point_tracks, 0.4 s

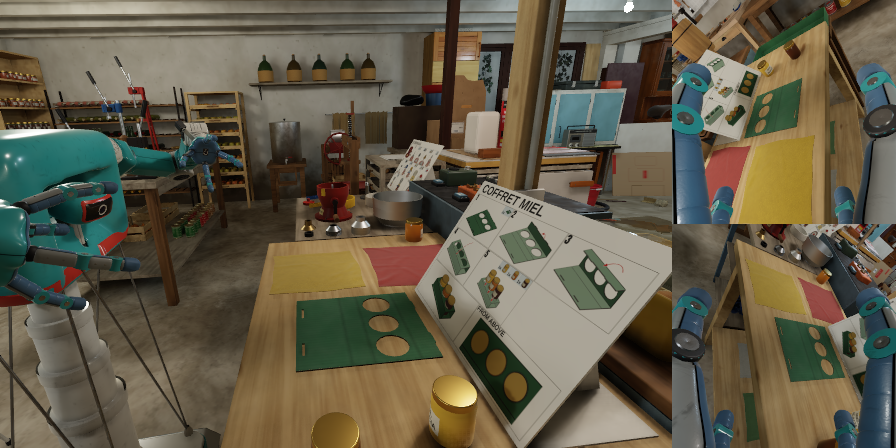R -294 26 410, 41 10 91, 87 26 -42, 126, tips 0 -73 123, 72 0 123, 0 72 123, -72 0 123. L -328 -158 903, 49 55 -67, -84 8 -54, 126, tips 0 73 123, 73 0 123, 0 -73 123, -73 0 123. Base. Camera 1219, -3 -95 -31
0: (-53.3, 239.3, 0.301)
1: (58.1, 228.5, 0.441)
2: (127.8, 263.8, 0.380)
3: (0.000, -0.073, 0.123)
4: (0.072, 0.000, 0.123)
5: (0.000, 0.072, 0.123)
6: (-0.072, 0.000, 0.123)
10: (201.0, 145.3, 0.984)
11: (181.5, 163.2, 0.864)
12: (238.6, 163.8, 0.943)
13: (0.000, 0.073, 0.123)
14: (0.073, 0.000, 0.123)
15: (0.000, -0.073, 0.123)
16: (-0.073, 0.000, 0.123)
base: (0.000, 0.000, 0.000)

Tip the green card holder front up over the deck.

0: (-48.5, 241.2, 0.301)
1: (61.1, 229.7, 0.441)
2: (131.4, 265.7, 0.380)
10: (202.8, 145.7, 0.984)
11: (183.5, 163.7, 0.864)
12: (240.4, 164.4, 0.943)
base: (0.083, -0.004, -0.110)
